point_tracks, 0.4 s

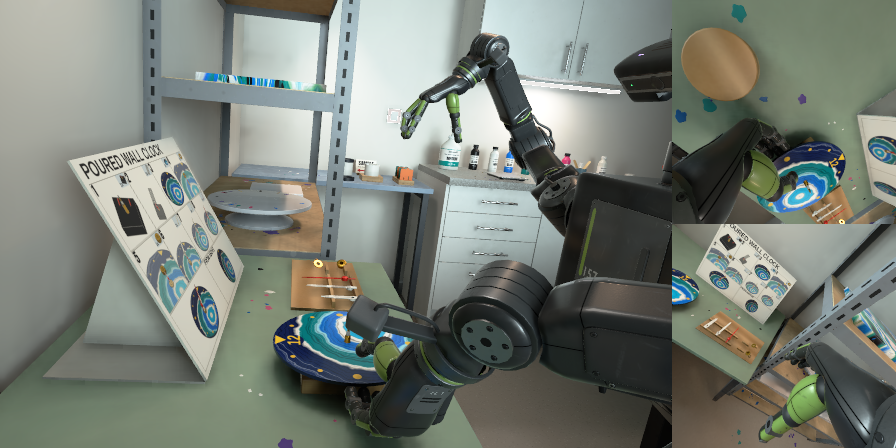R 218 -199 1020, -9 97 24, -99 -7 -11, 96, tips 15 -12 123, 21 106 124, 4 106 125, -13 107 122, -28 104 102. L 29 168 518, -35 0 94, 16 -99 6, 33, tips 16 -25 123, 21 -73 125, 4 -74 126, -12 -76 122, -27 -80 110. Base. Camera 1181, 9 -97 -24
0: (439.7, 79.0, 0.992)
1: (456.8, 136.9, 1.026)
2: (406.8, 132.3, 1.014)
3: (0.015, -0.012, 0.123)
4: (0.021, 0.106, 0.124)
5: (0.004, 0.106, 0.125)
6: (-0.013, 0.107, 0.122)
7: (-0.028, 0.104, 0.102)
10: (413.9, 411.8, 0.405)
11: (364.0, 347.0, 0.519)
12: (356.6, 394.0, 0.516)
13: (0.016, -0.025, 0.123)
14: (0.021, -0.073, 0.125)
15: (0.004, -0.074, 0.126)
16: (-0.012, -0.076, 0.122)
17: (-0.027, -0.080, 0.110)
base: (0.000, 0.000, 0.000)

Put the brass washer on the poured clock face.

0: (439.8, 78.9, 0.992)
1: (456.9, 136.8, 1.026)
2: (406.8, 132.3, 1.014)
10: (424.7, 400.3, 0.381)
11: (369.9, 334.7, 0.495)
12: (362.0, 384.5, 0.492)
13: (0.015, -0.024, 0.124)
14: (0.021, -0.072, 0.125)
